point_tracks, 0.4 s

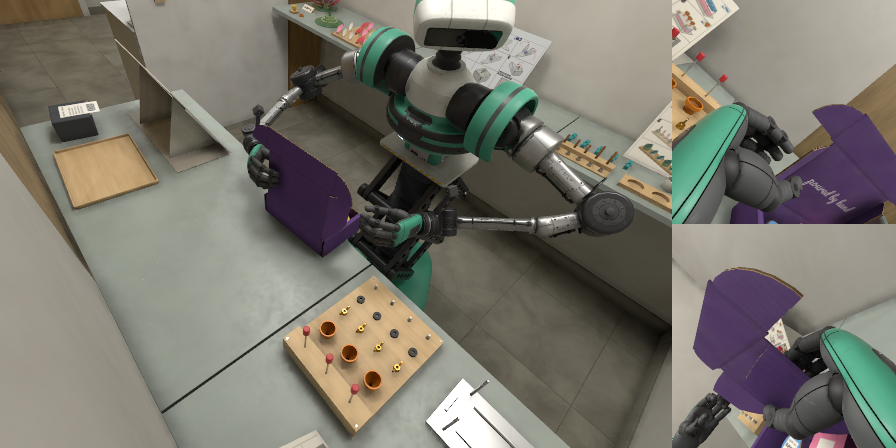R -146 -139 914, 83 49 -28, -51 43 -75, 38, tips 15 21 125, 21 73 125, 4 73 125, -13 74 121, -28 76 110. L 77 -24 832, -93 -34 16, 34 -56 75, 26, tips 15 -26 124, 21 -67 126, 4 -67 125, -12 -68 121, -27 -70 109. Base. Camera 1574, 11 -68 -73
0: (246.6, 151.8, 0.947)
1: (287.1, 167.8, 0.936)
2: (273.6, 174.7, 0.893)
3: (0.015, 0.021, 0.125)
4: (0.021, 0.073, 0.125)
5: (0.004, 0.073, 0.125)
6: (-0.013, 0.074, 0.121)
7: (-0.028, 0.076, 0.110)
10: (414.1, 230.1, 0.813)
11: (369.1, 208.0, 0.849)
12: (364.1, 218.1, 0.815)
13: (0.015, -0.026, 0.124)
14: (0.021, -0.067, 0.126)
15: (0.004, -0.067, 0.125)
16: (-0.012, -0.068, 0.121)
17: (-0.027, -0.070, 0.109)
base: (0.000, 0.000, 0.000)

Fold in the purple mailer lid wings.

0: (246.7, 151.8, 0.947)
1: (287.1, 167.9, 0.935)
2: (273.8, 174.7, 0.893)
3: (0.016, 0.021, 0.124)
4: (0.021, 0.072, 0.125)
5: (0.004, 0.074, 0.125)
6: (-0.012, 0.074, 0.121)
10: (402.1, 221.3, 0.814)
11: (355.2, 202.9, 0.841)
12: (351.5, 214.4, 0.808)
16: (-0.012, -0.068, 0.122)
